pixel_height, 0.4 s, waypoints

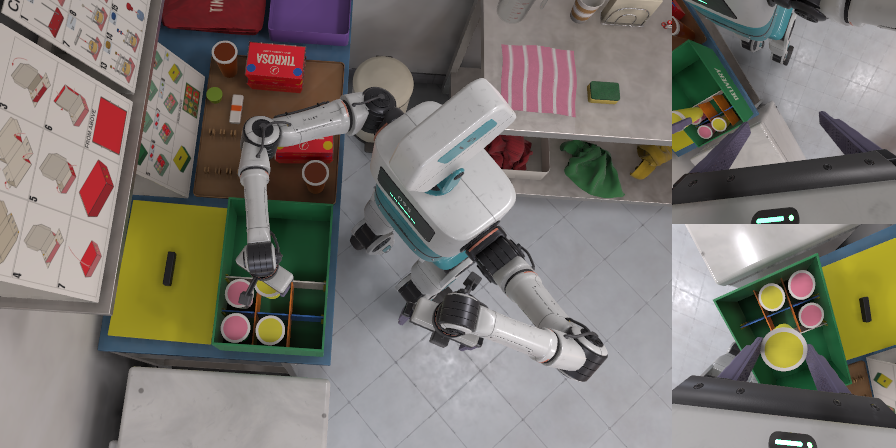R -124 1538 314, 0 100 1, -83 -1 55, 78. L 244 1342 167, 0 100 0, 92 0 -39, 128. Base. Camera 1836, 3 96 29, 100 -3 0

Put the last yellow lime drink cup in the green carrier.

R271292168500500499494 L432331494500500500500 B500500500
